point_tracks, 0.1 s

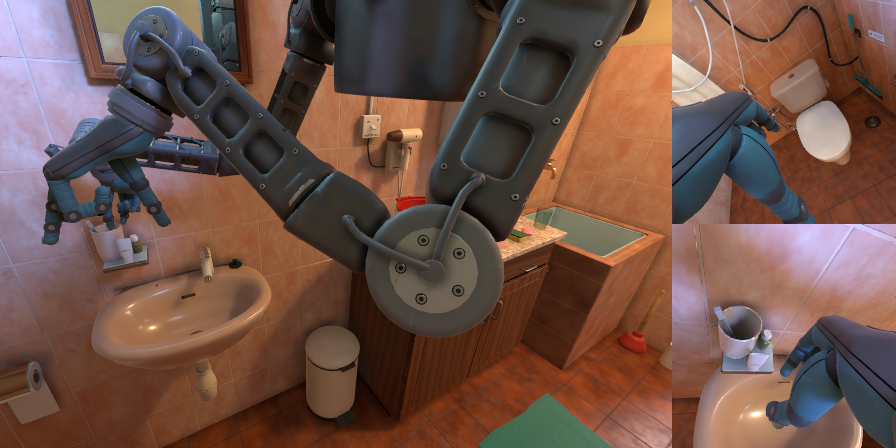R -550 -6 766, -17 96 20, -6 -22 97, 20, tips 15 22 124, 16 71 125, 6 43 75, -10 40 66. L -287 3 386, -4 91 41, 86 -18 47, 72, tips 15 12 123, 15 -106 124, 6 -43 74, -10 -40 66. Base. Camera 624, 4 -91 -41
0: (117.4, 172.8, 0.741)
1: (111.1, 222.2, 0.747)
2: (121.2, 218.8, 0.786)
3: (0.015, 0.022, 0.124)
4: (0.016, 0.071, 0.125)
5: (0.006, 0.043, 0.075)
6: (-0.010, 0.040, 0.066)
10: (79.2, 126.9, 0.336)
11: (150.3, 219.2, 0.407)
12: (62.0, 232.6, 0.364)
13: (0.015, 0.012, 0.123)
14: (0.015, -0.106, 0.124)
15: (0.006, -0.043, 0.074)
16: (-0.010, -0.040, 0.066)
base: (0.000, 0.000, 0.000)

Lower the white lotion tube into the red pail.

0: (121.0, 177.2, 0.781)
1: (114.7, 224.0, 0.786)
2: (124.2, 220.7, 0.825)
3: (0.015, 0.022, 0.125)
4: (0.015, 0.071, 0.125)
6: (-0.010, 0.040, 0.067)
10: (79.4, 126.8, 0.336)
11: (150.3, 219.0, 0.408)
12: (62.3, 232.3, 0.364)
15: (0.006, -0.043, 0.075)
